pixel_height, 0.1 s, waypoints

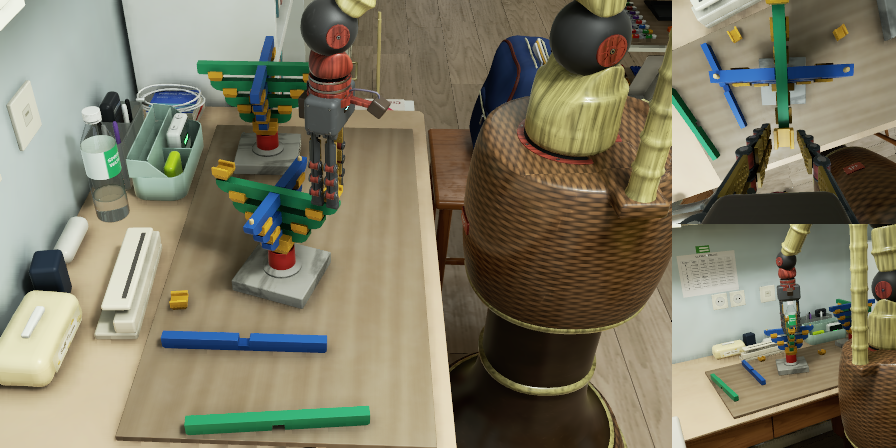R -8 713 1026, 1 100 0, 36 0 93, 41. Camera 955, 0 61 79, 100 0 0

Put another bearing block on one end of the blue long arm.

R329179255500501500500
